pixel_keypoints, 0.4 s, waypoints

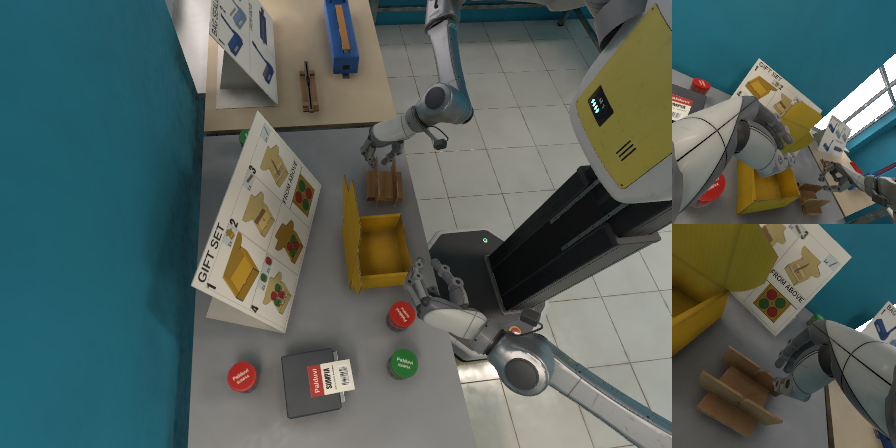R 116 -170 1046, -10 45 89, -99 -1 -11, 14, tips 16 35 133, 25 65 135, 6 66 135, -11 44 71. L 178 81 750, -13 -74 66, 99 -8 10, 13, tips 16 -36 133, 25 -65 135, 6 -65 135, -11 -44 70. Base. Camera 1734, 5 -46 -89

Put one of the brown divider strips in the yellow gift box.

R550373529545415526536414527t500502500i500499500m500498499r500500498 L610643501601558501581562500t500502501i501499500m500498501r501500500 B500500499
